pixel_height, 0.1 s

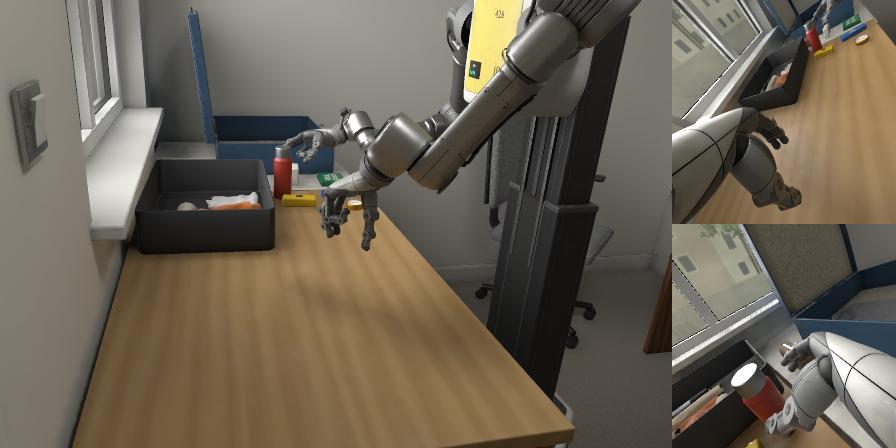R -108 426 1680, -55 50 -67, -77 0 64, 78, tips 11 4 134, 25 98 136, 7 98 135, -11 43 71. L 46 399 972, 0 100 0, 74 0 -67, 69, tips 12 -8 134, 26 -93 135, 7 -94 136, -11 -44 71. Base. Camera 551, 2 36 93, 100 -5 0

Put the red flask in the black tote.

R293156121500500500501t500499500i501499500m500500500r500501499 L349234152500500500501t501500500i500500500m500500500r500500500 B500500500
